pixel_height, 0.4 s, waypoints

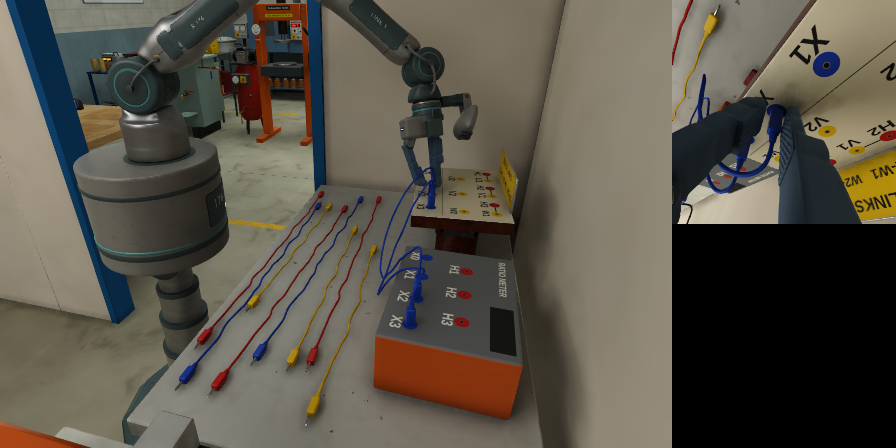R 215 357 890, 11 94 -33, 98 -6 18, 20. Base. Camera 532, -1 46 89, 100 2 0

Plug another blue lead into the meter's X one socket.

R430147249486479522500 B500500500
